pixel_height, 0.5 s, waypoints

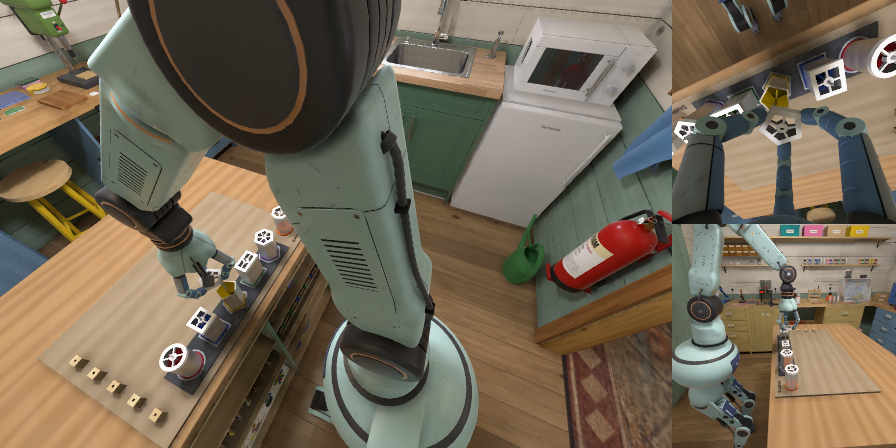R -277 513 255, -1 100 0, -97 -1 -25, 41, tips 0 -30 146, 24 14 146, -24 14 146. Base. Camera 669, 0 78 62, 100 0 0

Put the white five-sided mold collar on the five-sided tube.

R217278142500502500485t500508497i492493496m509494497 B500500500
